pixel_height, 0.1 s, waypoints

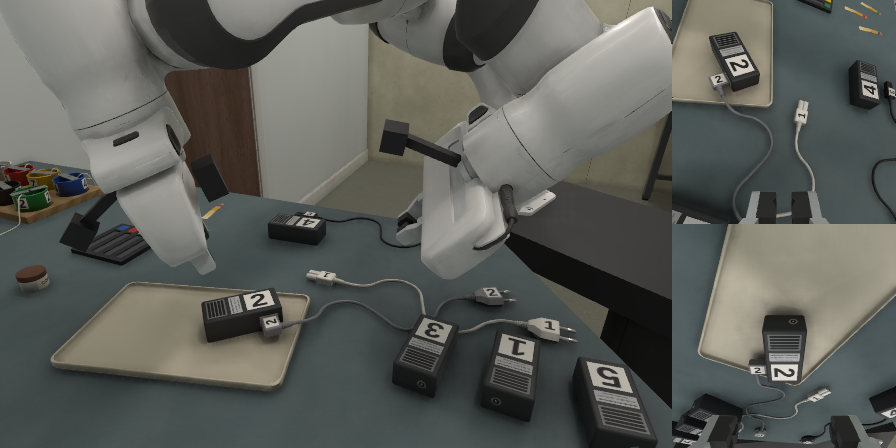R -150 220 414, 29 95 10, -34 0 94, 58. L 79 218 447, -66 69 29, 17 -24 96, 9. Camera 341, -1 43 90, 100 2 0

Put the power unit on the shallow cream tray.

done
